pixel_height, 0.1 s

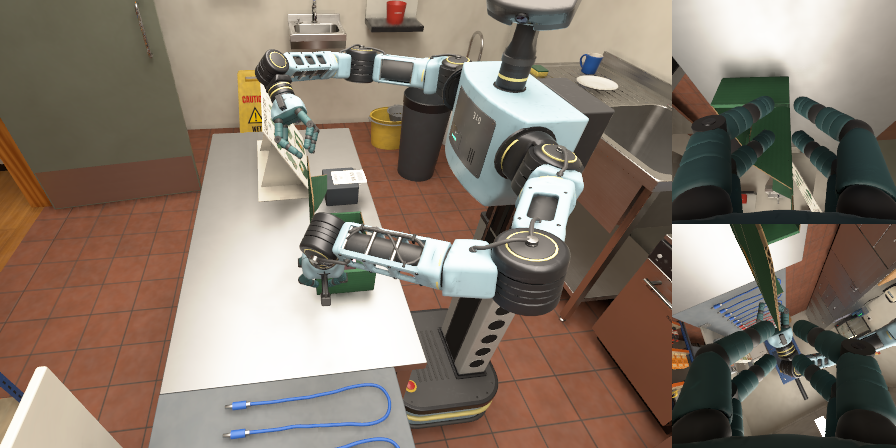R -69 479 810, 37 58 -72, 90 -42 12, 15, tips 18 -16 131, 19 16 131, -19 16 131, -19 -16 131. L -15 647 562, -3 91 42, -100 0 -8, 16, tips 18 16 131, 19 -16 131, -19 -17 131, -19 16 131. Base. Camera 834, 2 66 75, 100 -2 0

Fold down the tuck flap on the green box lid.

R301149352500500500498t500502500i500498500m500498500r500502500 L321274186500500500506t500506500i500494500m500494500r500507500 B500500500
